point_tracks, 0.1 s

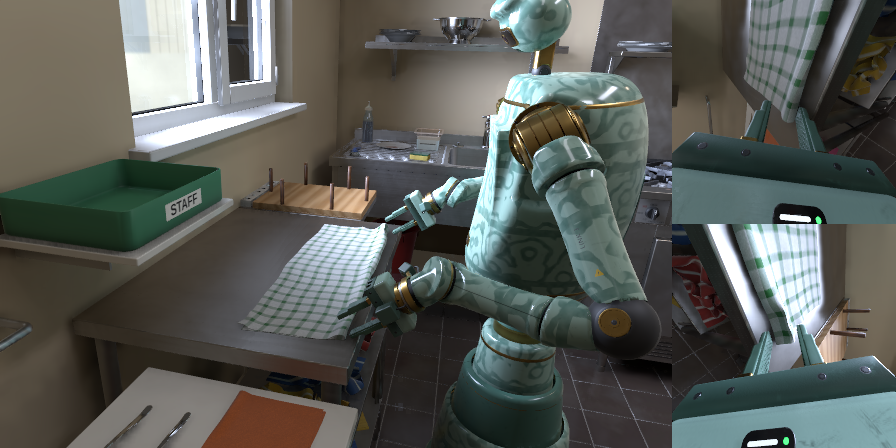R 178 2 1504, -81 46 37, -53 -83 -14, 36. L 28 196 958, -81 45 38, 54 83 16, 36. Base. Camera 1413, 3 -94 -34
0: (425.9, 205.5, 1.459)
1: (396.7, 231.0, 1.508)
2: (387.4, 216.1, 1.500)
10: (400.9, 298.3, 0.911)
11: (356.5, 333.1, 0.962)
12: (341.5, 310.7, 0.953)
base: (0.000, 0.000, 0.000)

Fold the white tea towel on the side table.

0: (429.6, 206.0, 1.457)
1: (400.2, 231.5, 1.505)
2: (391.0, 216.6, 1.497)
10: (406.7, 299.1, 0.910)
11: (361.8, 333.8, 0.960)
12: (346.8, 311.4, 0.951)
